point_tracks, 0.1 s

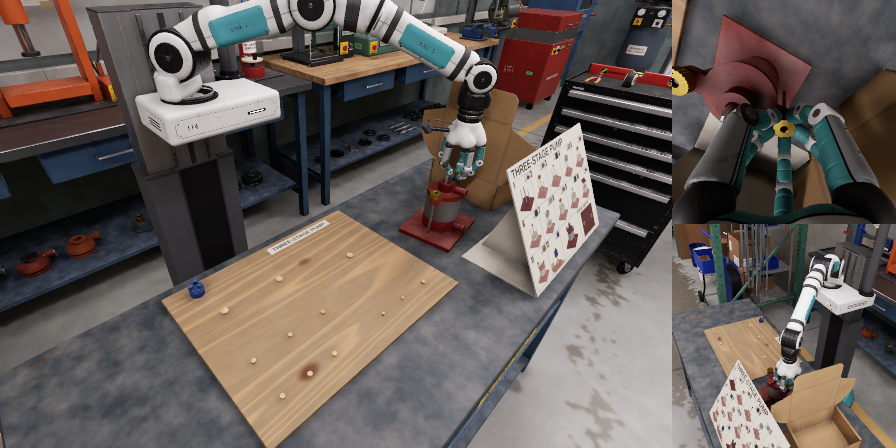R 327 -138 984, -2 81 58, 91 -23 35, 22, tips 0 -18 147, 17 -7 146, 12 16 146, -11 16 147, -18 -6 146. Base. Camera 609, 1 -81 -59
0: (465.4, 129.7, 0.914)
1: (449.1, 173.5, 0.977)
2: (461.3, 170.7, 0.992)
3: (0.000, -0.018, 0.147)
4: (0.017, -0.007, 0.146)
5: (0.012, 0.016, 0.146)
6: (-0.011, 0.016, 0.147)
7: (-0.018, -0.006, 0.146)
base: (0.000, 0.000, 0.000)

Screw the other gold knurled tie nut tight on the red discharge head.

0: (465.8, 129.5, 0.913)
1: (451.0, 171.9, 0.984)
2: (460.9, 172.1, 0.983)
3: (0.000, -0.004, 0.139)
4: (0.001, 0.000, 0.136)
5: (0.001, 0.002, 0.136)
6: (-0.001, 0.000, 0.136)
7: (-0.002, -0.001, 0.137)
